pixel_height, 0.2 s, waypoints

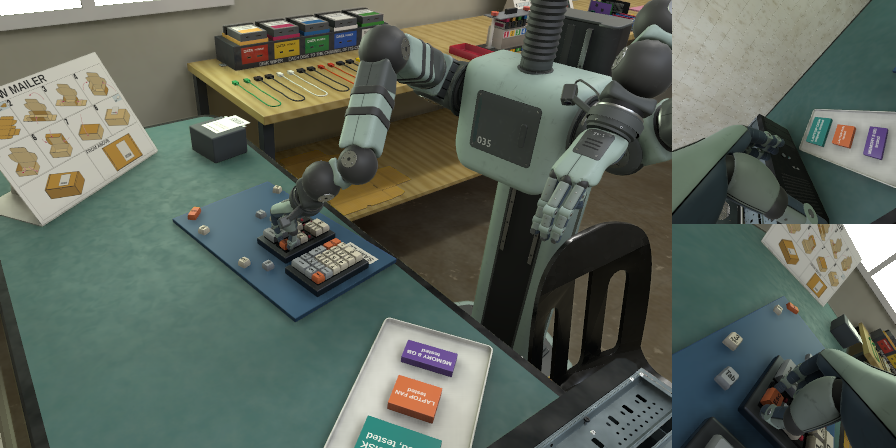R -93 636 910, -1 100 1, -66 -1 75, 9, tips 13 24 105, 13 54 106, 5 37 57, -8 35 51. L 299 377 608, 0 100 0, 74 0 67, 81, tips 13 10 103, 18 -89 104, 3 -89 105, -11 -90 102. Base. Camera 686, 1 55 84, 100 -2 0

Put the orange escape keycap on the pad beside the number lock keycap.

R285240050500498500503t500497500i500503500m500500501r500500500 L559214309500500500500 B500500500
